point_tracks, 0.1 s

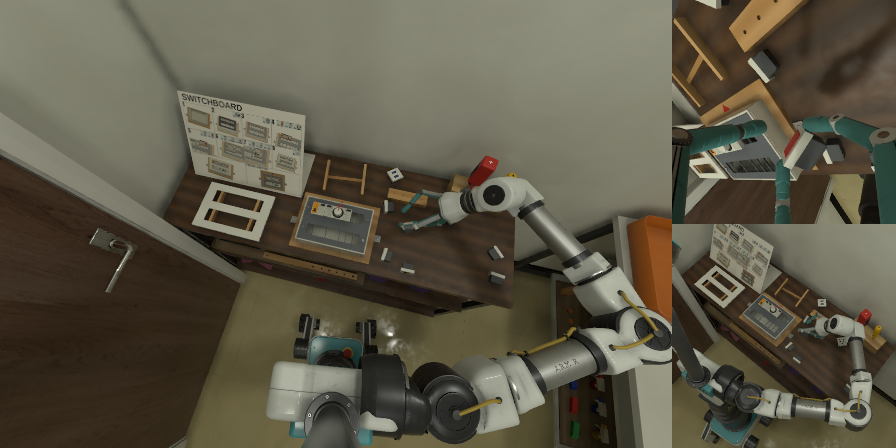R 222 -15 904, -56 19 81, 18 98 -10, 45, tips 0 -27 199, 26 14 200, -26 14 200. Base. Camera 955, -1 -36 -93
0: (438.0, 209.5, 0.806)
1: (403.6, 208.1, 0.907)
2: (407.7, 228.2, 0.900)
3: (0.000, -0.027, 0.199)
4: (0.026, 0.014, 0.200)
5: (-0.026, 0.014, 0.200)
base: (0.000, 0.000, 0.000)

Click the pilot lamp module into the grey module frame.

0: (417.9, 209.2, 0.822)
1: (379.1, 205.4, 0.891)
2: (383.9, 219.6, 0.908)
4: (0.012, 0.012, 0.197)
5: (-0.012, 0.012, 0.197)
